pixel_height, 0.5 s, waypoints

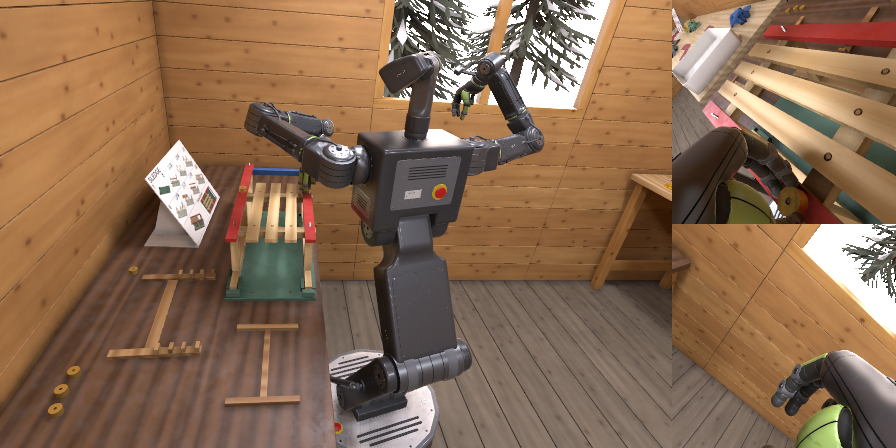R 496 352 1557, 0 100 0, -19 0 98, 34, tips 15 22 125, 24 71 126, 6 72 126, -10 40 66, -22 39 60. L -61 613 1369, 1 100 1, 30 -1 95, 20, tips 16 -30 124, 24 -65 125, 6 -65 126, -11 -42 56, -22 -42 51. Base. Camera 831, 4 48 87, 100 -7 0

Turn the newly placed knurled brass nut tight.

R458114479500500500501t500500500i500500500m500500500r500500500l500500499 L306187219499524501509t499505500i500495500m500496500r500500503l501502504 B500500500
